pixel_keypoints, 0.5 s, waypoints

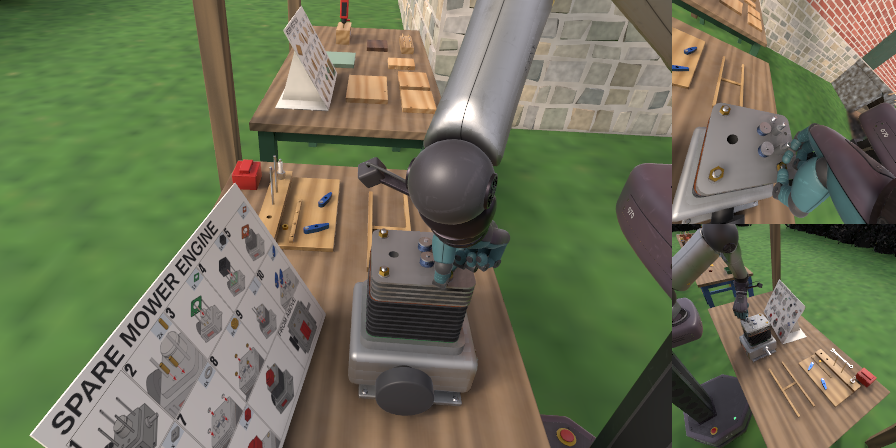R 155 72 606, -3 81 59, 60 -46 66, 1, tips 17 35 107, 18 59 109, 6 43 74, -10 40 66, -22 39 60. Base. Camera 628, 3 -81 -59

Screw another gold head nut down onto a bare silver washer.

R627468498604578509616576490t501508495i502490494m500500497r500500497l501500497 B500499500
